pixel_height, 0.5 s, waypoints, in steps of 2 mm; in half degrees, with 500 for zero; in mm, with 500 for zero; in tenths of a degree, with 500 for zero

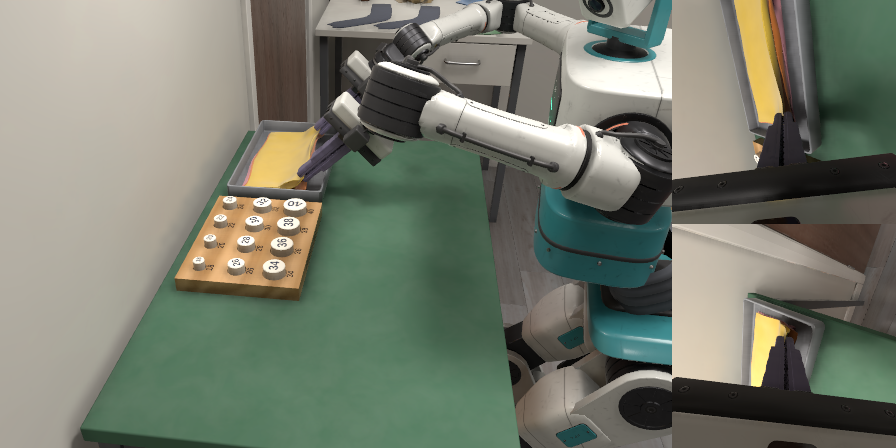R -28 576 1256, -70 71 1, 71 70 -9, 2. L -53 576 1052, -69 70 16, 70 71 -9, 2. Base. Camera 1468, 0 55 83, 100 0 0

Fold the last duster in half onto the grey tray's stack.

R323126446500500500515 L307171446500500500515 B500500500
